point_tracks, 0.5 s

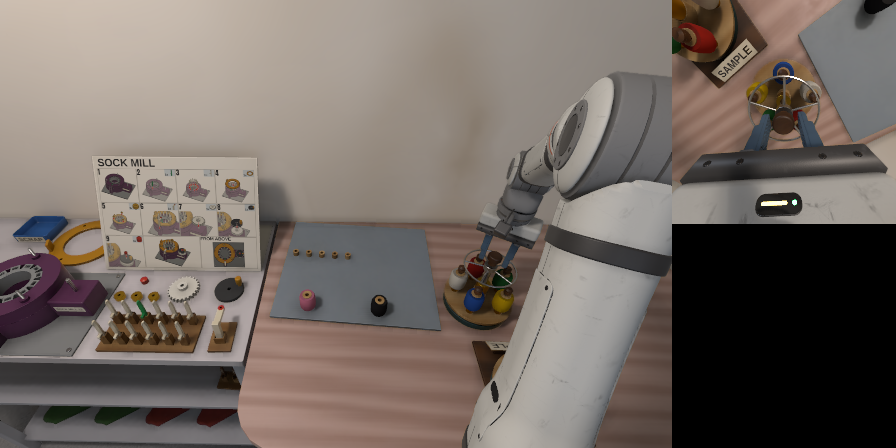R 360 75 748, 1 76 65, -83 -36 42, 39. Base. Camera 721, 0 -76 -65
0: (511.8, 215.3, 0.669)
1: (507.3, 261.5, 0.735)
2: (480.4, 251.0, 0.760)
base: (0.000, 0.000, 0.000)

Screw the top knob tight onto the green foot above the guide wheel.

0: (512.0, 215.6, 0.669)
1: (504.4, 260.5, 0.738)
2: (483.4, 252.4, 0.757)
